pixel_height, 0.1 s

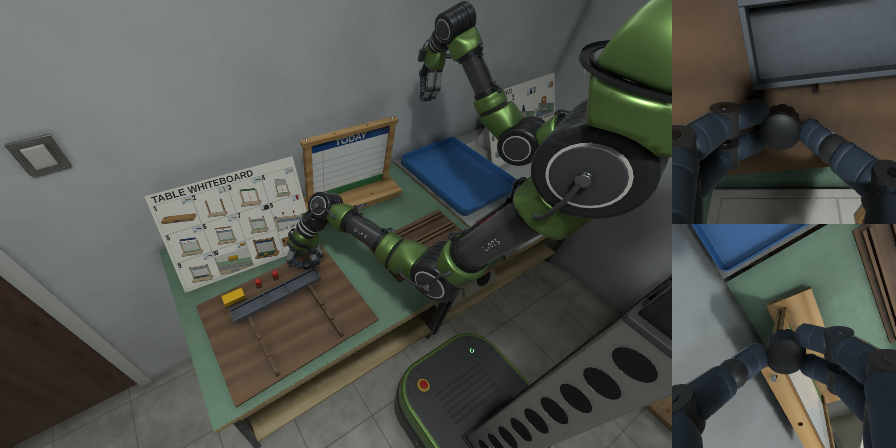R 283 486 1010, -2 100 5, 15 5 -99, 18, tips 0 -19 145, 12 16 147, -12 17 146. L -86 849 622, 0 100 0, -94 0 -35, 19, tips 0 18 145, 12 -18 146, -12 -19 146. Base. Camera 874, 1 73 68, 100 -1 0

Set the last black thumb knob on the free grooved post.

R424092387500500500485t500512496i500490496m500490496 L304262028500500500485t500492497i500506498m500506498 B500500500
